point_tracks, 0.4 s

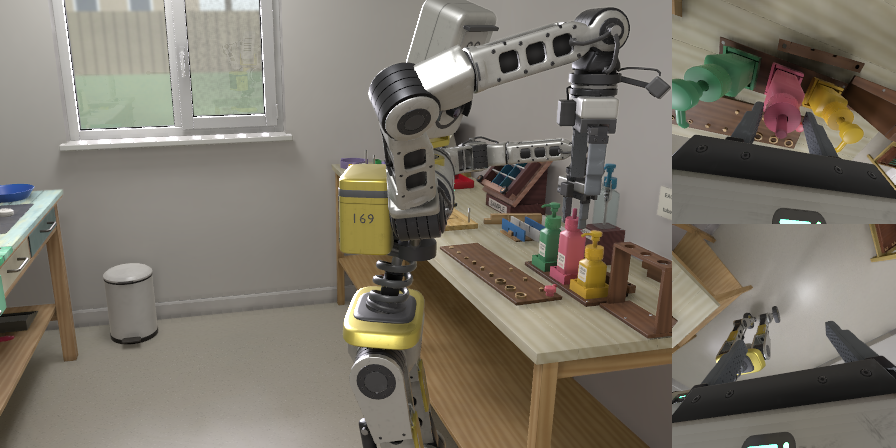R 371 -70 938, 1 96 28, -18 28 -94, 110. L 665 -7 1757, 1 96 29, 30 27 -91, 56. Base. Camera 1534, -1 -96 -28
0: (591.9, 94.4, 0.904)
1: (575.8, 167.6, 0.999)
2: (592.5, 186.1, 0.877)
10: (577.4, 178.3, 1.722)
11: (582.0, 224.1, 1.722)
12: (564.5, 216.9, 1.791)
base: (0.000, 0.000, 0.000)

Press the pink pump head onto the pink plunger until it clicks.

0: (591.8, 94.3, 0.904)
1: (575.7, 167.5, 1.000)
2: (592.4, 185.9, 0.877)
10: (578.2, 168.7, 1.716)
11: (582.8, 214.6, 1.715)
12: (565.2, 207.7, 1.785)
